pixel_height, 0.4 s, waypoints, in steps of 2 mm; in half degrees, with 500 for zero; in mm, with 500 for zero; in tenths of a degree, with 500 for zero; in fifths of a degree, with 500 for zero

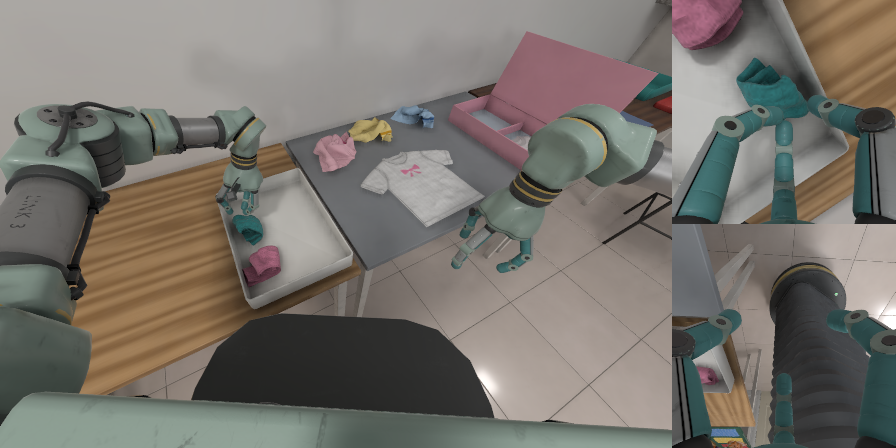R 275 427 262, -15 98 -10, 1 -10 -100, 89, tips 0 -53 147, 46 26 146, -46 26 147. L -263 533 475, -26 96 -13, -86 -29 -43, 19, tips 0 34 147, 8 -5 146, -8 -5 147. Base. Head 3 52. Camera 1426, 0 79 62, 100 0 0

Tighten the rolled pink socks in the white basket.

R475252500500500500501t500500500i500501500m500501500 L283244428504522491501t500499500i500499500m499500500 B500500500
